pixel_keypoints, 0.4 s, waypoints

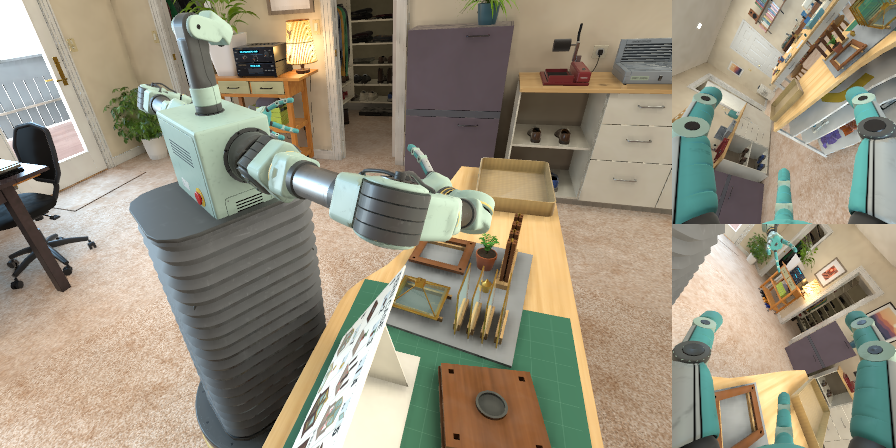R 184 -106 937, -33 -36 88, 82 -57 7, 142, tips 0 -82 147, 71 41 147, -71 41 147. L -176 -379 1411, 96 20 -21, -28 79 -55, 142, tips 0 82 147, 71 -41 147, -71 -41 147. Base. Camera 740, -7 -85 -52

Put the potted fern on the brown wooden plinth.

R606452500557465504600412505t500512500i490494500m510494500 L424342500445369500460328500 B500500500
